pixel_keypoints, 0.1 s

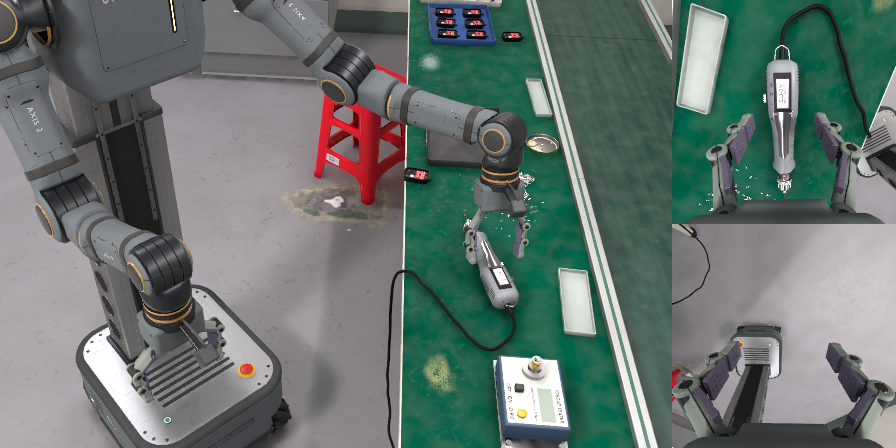R -225 223 1094, -1 75 66, -76 42 -49, 106. L 292 53 1369, 4 90 44, -98 11 -15, 78. Camera 1787, 1 -75 -66

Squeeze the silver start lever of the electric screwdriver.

R336644500 L659476516630567516679558515
